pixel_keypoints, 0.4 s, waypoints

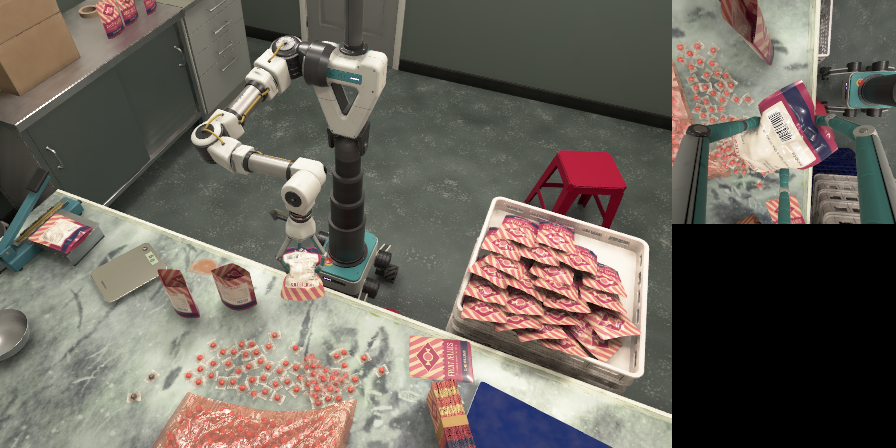R -103 119 1381, -5 69 72, 81 -40 44, 80, tips 0 -44 199, 40 23 200, -42 25 200. Base. Camera 1349, 0 -66 -75

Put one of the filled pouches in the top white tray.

R437506496422551502450544488t500502500i497498500m503498500 B500500500
